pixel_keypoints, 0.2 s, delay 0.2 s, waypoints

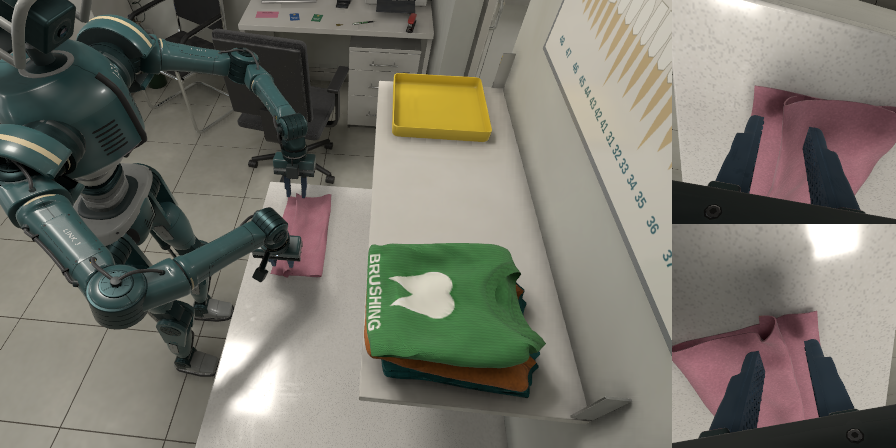R -135 96 1021, 1 44 90, -100 -8 5, 33. L -115 -91 1170, -2 76 65, 100 8 -6, 33. Base. Camera 1813, 0 -62 -78

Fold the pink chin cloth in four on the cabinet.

R456519483470549485452548484 L472390486481446487466444486 B500500500
